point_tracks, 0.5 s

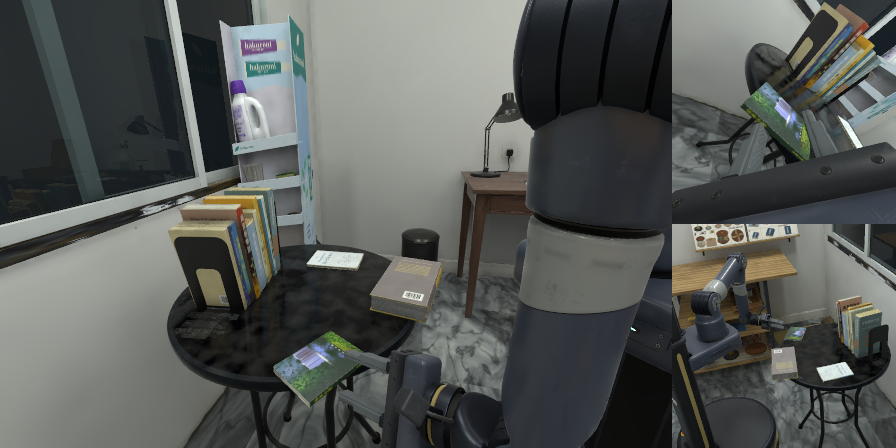R 23 218 436, -73 2 69, 15 -97 19, 44. Base. Camera 390, -4 -95 -31
0: (429.4, 409.2, 0.354)
1: (347.6, 399.6, 0.430)
2: (354.0, 351.8, 0.442)
base: (0.000, 0.000, 0.000)

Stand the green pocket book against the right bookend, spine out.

0: (364.1, 504.6, 0.313)
1: (329.7, 429.2, 0.431)
2: (332.3, 390.9, 0.417)
